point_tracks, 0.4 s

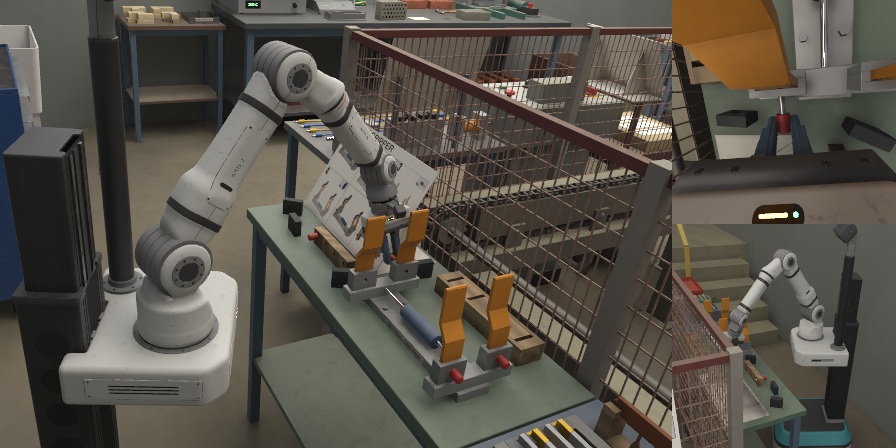R 135 80 1519, 17 92 35, -89 30 -35, 16. Base. Camera 1657, 9 -88 -46
0: (383.9, 210.1, 1.476)
1: (397.4, 253.8, 1.525)
2: (384.5, 258.6, 1.512)
base: (0.000, 0.000, 0.000)

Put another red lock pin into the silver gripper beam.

0: (386.4, 212.2, 1.468)
1: (397.1, 257.2, 1.514)
2: (389.8, 259.9, 1.507)
